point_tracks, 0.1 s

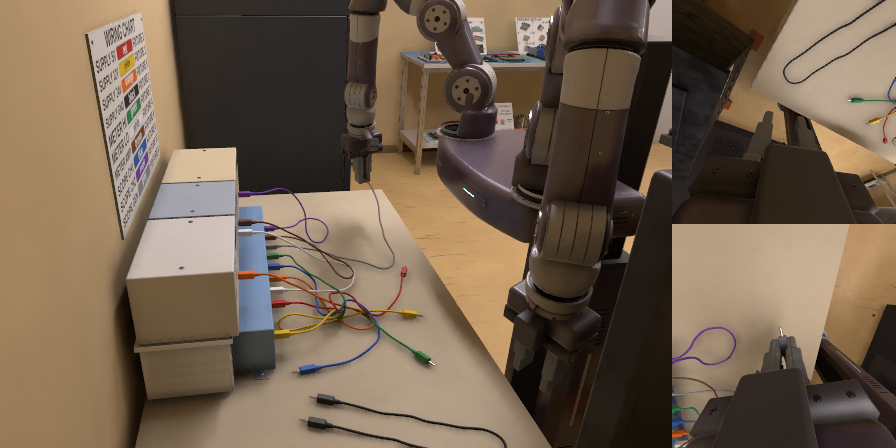R 69 -124 1390, 5 83 55, 89 -29 36, 11. L 260 187 685, 6 80 59, -55 -47 69, 32. Base. Camera 1415, 1 -90 -43
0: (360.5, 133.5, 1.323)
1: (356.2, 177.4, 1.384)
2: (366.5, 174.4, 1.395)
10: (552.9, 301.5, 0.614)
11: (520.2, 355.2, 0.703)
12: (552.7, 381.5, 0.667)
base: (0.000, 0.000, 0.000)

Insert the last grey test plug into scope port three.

0: (352.2, 125.4, 1.305)
1: (350.4, 170.1, 1.366)
2: (356.5, 167.7, 1.376)
10: (553.3, 301.2, 0.614)
11: (520.3, 355.1, 0.702)
12: (552.9, 381.3, 0.667)
